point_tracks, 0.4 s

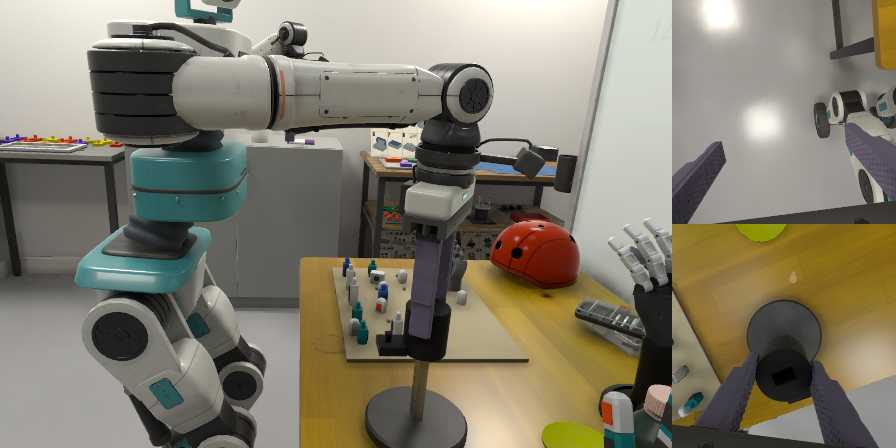R 112 110 579, -5 95 30, -44 24 -86, 53. L -126 -250 1334, -5 96 29, 5 29 -95, 128. Base. Camera 432, 5 -96 -29
0: (438.5, 218.9, 0.544)
1: (435.2, 302.1, 0.611)
2: (418.4, 326.9, 0.548)
10: (290.6, 88.4, 1.299)
11: (288.8, 136.3, 1.263)
12: (290.7, 130.2, 1.405)
base: (0.000, 0.000, 0.000)

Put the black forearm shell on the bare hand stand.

0: (438.2, 227.6, 0.546)
1: (433.8, 311.1, 0.609)
2: (419.4, 333.0, 0.555)
10: (290.6, 88.5, 1.299)
11: (288.7, 136.4, 1.264)
12: (290.6, 130.2, 1.405)
